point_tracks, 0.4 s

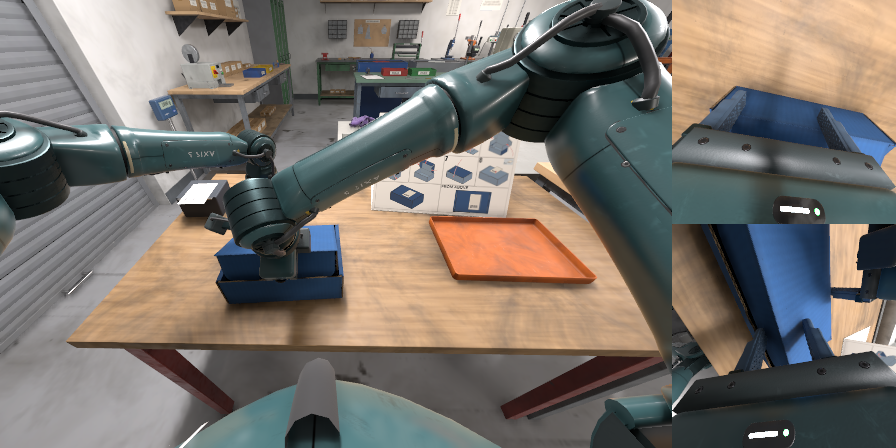R -88 59 434, -3 33 94, -4 -94 33, 51. L -159 10 576, -1 77 64, 100 -3 5, 100. Base. Head -4 40. Camera 446, 0 -77 -64
0: (276.5, 236.4, 0.321)
1: (289.3, 272.1, 0.423)
2: (290.1, 235.9, 0.446)
10: (263.8, 186.3, 0.499)
11: (296.5, 226.2, 0.579)
12: (249.2, 227.8, 0.573)
base: (0.000, 0.000, 0.000)
head: (-0.069, 0.699)

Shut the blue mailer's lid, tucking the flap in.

0: (279.0, 224.0, 0.341)
1: (289.3, 275.8, 0.419)
2: (291.5, 243.8, 0.459)
10: (263.8, 186.3, 0.500)
11: (296.5, 226.4, 0.579)
12: (249.3, 227.9, 0.573)
